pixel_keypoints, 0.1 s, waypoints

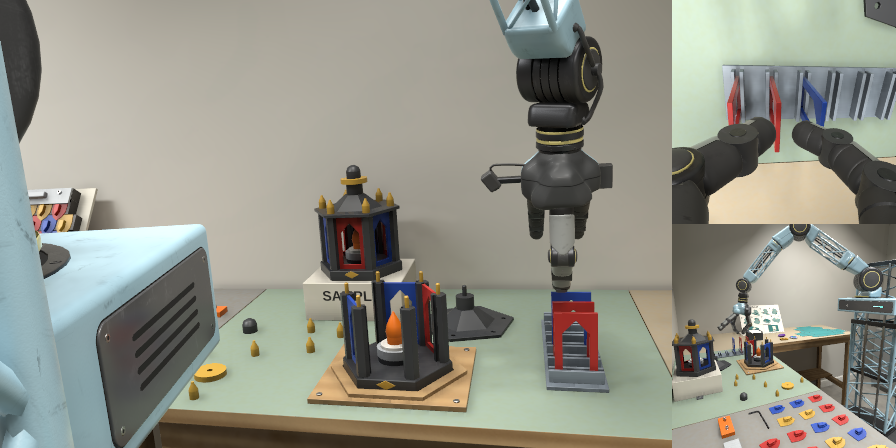R 316 66 905, 12 94 32, 26 -34 90, 12, tips 0 -18 175, 30 125 157, 0 17 178, -30 124 157. Camera 423, -8 -98 -20

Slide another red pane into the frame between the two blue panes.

R727457499729587496728571500t500500500i500499501m500500500r500500500
